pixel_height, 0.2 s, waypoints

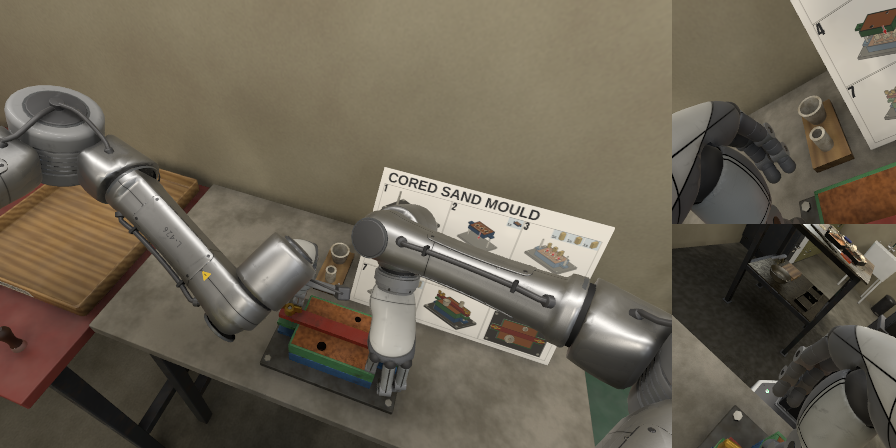R 128 590 239, 0 100 0, -14 0 -99, 40, tips 15 26 133, 26 82 135, 7 82 135, -11 44 71. L -20 590 378, 0 100 -1, -10 -1 -100, 41, tips 14 -24 134, 26 -82 135, 7 -82 135, -11 -43 71. Base. Camera 707, 5 73 68, 100 -7 0

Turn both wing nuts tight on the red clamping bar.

R389350116500500500506t499494501i500500500r500500500 L299297116500500500503t500503500m500500500r500499500 B500500500
